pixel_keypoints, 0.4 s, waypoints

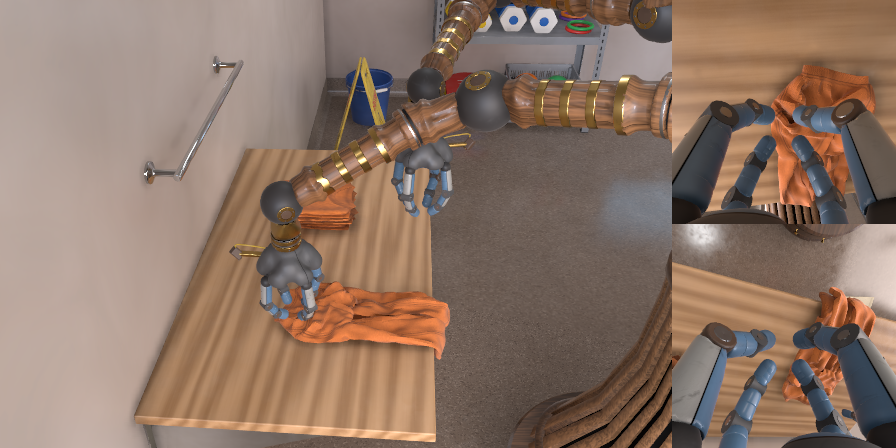R 199 -44 1602, 2 89 46, -57 39 -72, 35, tips 0 -27 179, 28 0 178, 0 27 179, -27 0 179. L -89 174 1471, 4 76 65, -60 -50 63, 36, tips 0 28 179, 27 0 179, 0 -28 179, -27 0 179. Base. Camera 1080, -3 -82 -57

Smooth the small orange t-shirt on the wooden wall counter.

R562408500564471505558488497t500500500i500500500m500500500r499500501 L451561501450608503463634499t500500500i500500500m500500500r500500500 B500500500
